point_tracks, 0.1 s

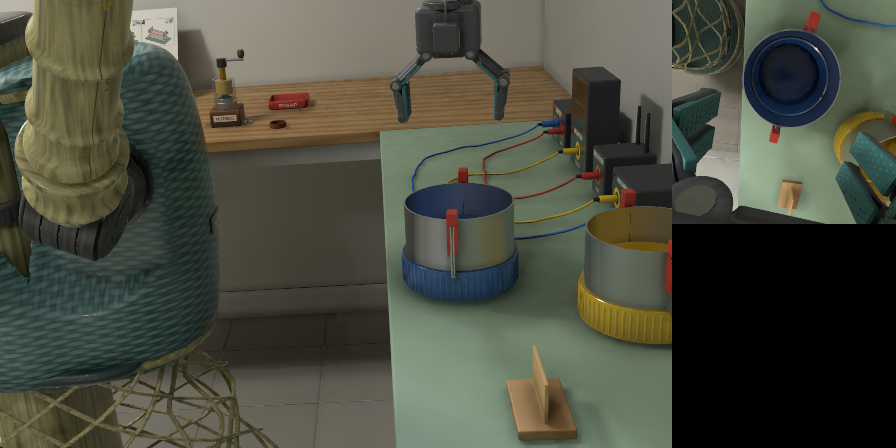R 155 -144 1128, 8 93 36, 98 0 -22, 112. Camera 537, -8 -93 -36
0: (447.8, 24.7, 1.084)
1: (401.5, 117.0, 1.142)
2: (500.8, 114.3, 1.114)

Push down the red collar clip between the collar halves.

0: (447.9, 26.6, 1.084)
1: (416.4, 118.5, 1.137)
2: (485.7, 116.7, 1.117)
